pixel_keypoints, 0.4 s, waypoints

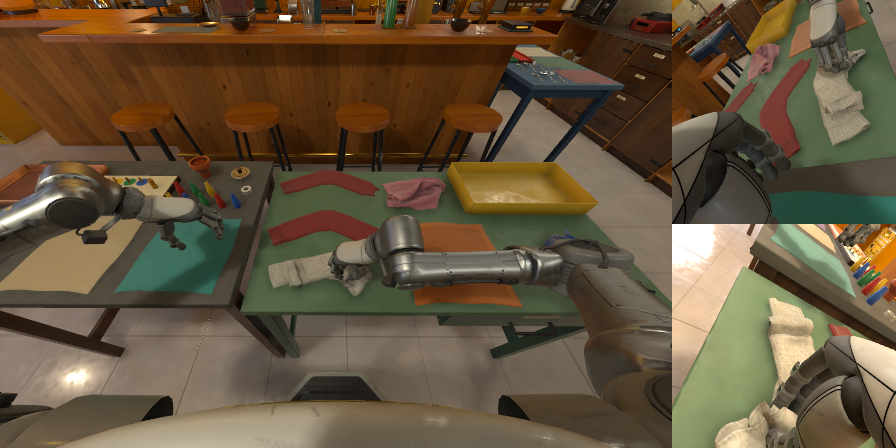R 33 146 631, 3 65 76, -95 -22 22, 16, tips 17 38 132, 24 68 134, 6 73 134, -11 71 131. L -342 40 563, 0 64 77, -87 38 -32, 69, tips 12 -8 134, 25 -94 135, 7 -93 135, -11 -94 131. Base. Head 0 50. Camera 1397, 0 -64 -77

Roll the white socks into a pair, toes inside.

R510542505514577507507575501t500506498i500496499m500496499r500496500 L338472500343534498384511502t500500500i500500500m500500500r500500500 B500500500
